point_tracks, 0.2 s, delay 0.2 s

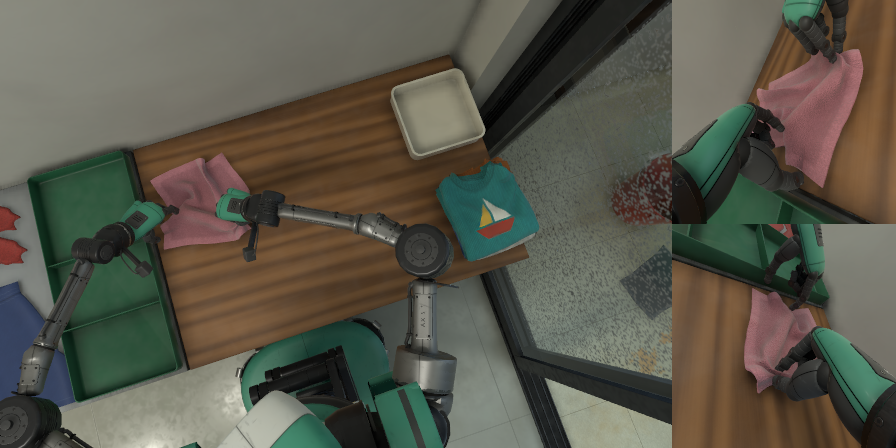R -244 -12 1128, -2 17 99, -96 -27 2, 0, tips 15 36 125, 19 53 126, 7 45 63, -10 43 56, -22 42 51. L -423 3 1128, 2 15 99, -53 84 -11, 45, tips 15 -6 125, 15 -88 126, 6 -44 74, -10 -41 66, -21 -39 59. Base. Camera 1164, 0 -17 -99
0: (226.6, 208.5, 1.010)
1: (240.7, 219.1, 1.128)
2: (233.0, 216.9, 1.129)
3: (0.015, 0.036, 0.125)
4: (0.019, 0.053, 0.126)
5: (0.007, 0.045, 0.063)
6: (-0.010, 0.043, 0.056)
7: (-0.022, 0.042, 0.051)
10: (143.8, 216.4, 1.009)
11: (157.6, 235.3, 1.124)
12: (172.4, 213.3, 1.132)
13: (0.015, -0.006, 0.125)
14: (0.015, -0.088, 0.126)
15: (0.006, -0.044, 0.074)
16: (-0.010, -0.041, 0.066)
17: (-0.021, -0.039, 0.059)
base: (0.000, 0.000, 0.000)

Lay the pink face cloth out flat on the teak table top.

0: (226.6, 208.5, 1.010)
1: (240.7, 219.1, 1.128)
2: (233.0, 217.0, 1.129)
3: (0.016, 0.052, 0.119)
4: (0.020, 0.035, 0.118)
6: (-0.011, 0.043, 0.056)
7: (-0.021, 0.041, 0.051)
10: (148.0, 219.8, 1.012)
11: (159.8, 237.6, 1.127)
12: (176.9, 217.3, 1.134)
13: (0.015, -0.006, 0.124)
14: (0.015, -0.088, 0.125)
16: (-0.010, -0.041, 0.065)
17: (-0.022, -0.040, 0.059)
